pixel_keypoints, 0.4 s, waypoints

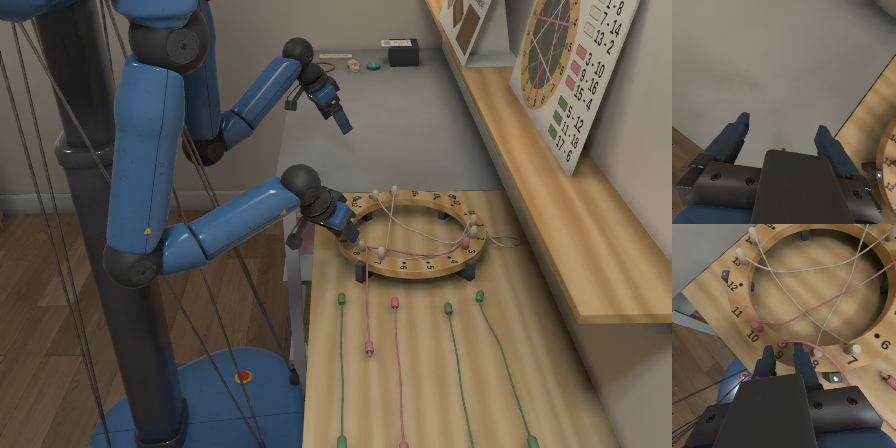R 21 18 1370, 39 40 83, 80 30 -52, 28. L 1 -272 1704, 42 61 67, 47 48 -74, 94. Base. Camera 1578, -2 -85 -53

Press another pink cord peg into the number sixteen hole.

R479469461500523449520520447 L480293500 B500500500
